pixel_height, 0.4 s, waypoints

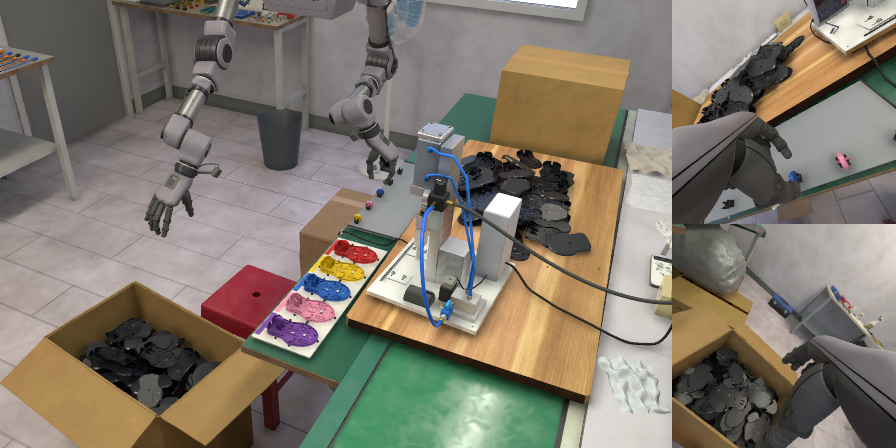R -426 913 1437, -9 99 5, -52 0 -85, 96, tips 15 -12 123, 26 105 124, 5 106 125, -16 106 122, -40 102 103. L 152 874 1656, -13 99 6, -96 -14 23, 18, tips 15 -24 125, 22 -69 126, 5 -44 74, -11 -40 66, -27 -38 59. Base. Camera 963, 1 53 85, 100 -2 0

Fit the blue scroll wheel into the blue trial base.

R175221051500500500500 L380176080500500500499t499500499i500500500m500500500r500500500l500500500 B500500500
